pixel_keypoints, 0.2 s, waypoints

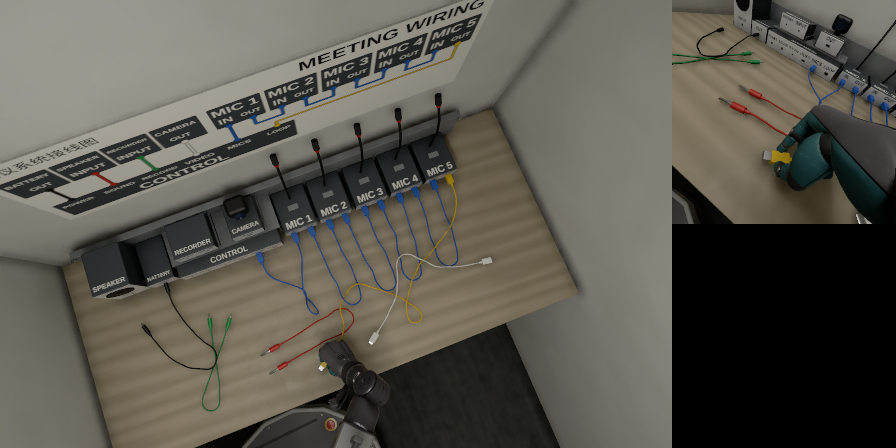R -31 383 1334, -22 39 89, -53 -82 23, 0, tips 10 33 121, 18 58 121, 7 32 76, -8 29 71, -16 29 62. Base. Camera 1404, 0 -18 -98

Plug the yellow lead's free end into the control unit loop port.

R497694503490709503486699503t510530486i504473488m500500500r500500498l501500501 B500501500
